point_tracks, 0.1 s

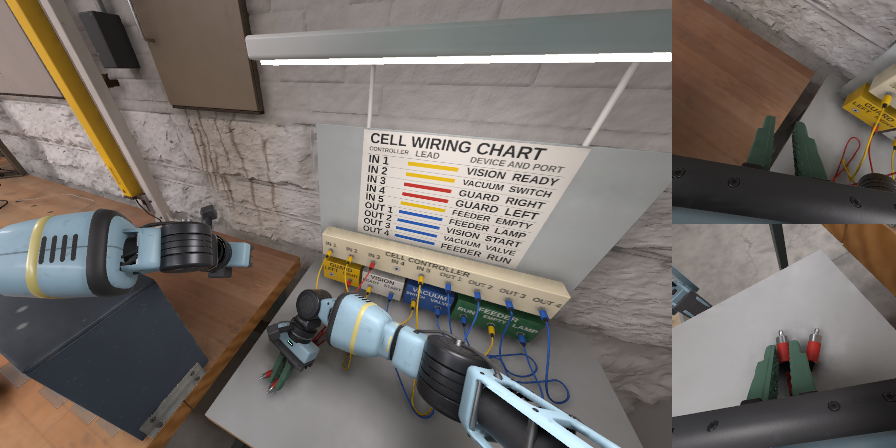R -144 382 548, -44 90 -2, -76 -37 53, 13. L -234 88 556, 1 24 97, 100 0 -1, 21. Base. Head 0 34. Camera 641, 0 -83 -56
0: (298.1, 335.1, 0.550)
1: (280.4, 384.5, 0.539)
2: (272.0, 374.5, 0.557)
10: (215.4, 253.2, 0.439)
11: (248.9, 258.6, 0.556)
12: (232.6, 258.7, 0.556)
base: (0.000, 0.000, 0.000)
head: (0.000, 0.600)

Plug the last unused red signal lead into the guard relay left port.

0: (298.0, 334.8, 0.550)
1: (278.7, 382.2, 0.543)
2: (273.6, 376.2, 0.553)
10: (215.4, 253.2, 0.439)
11: (248.9, 258.6, 0.556)
12: (232.6, 258.6, 0.556)
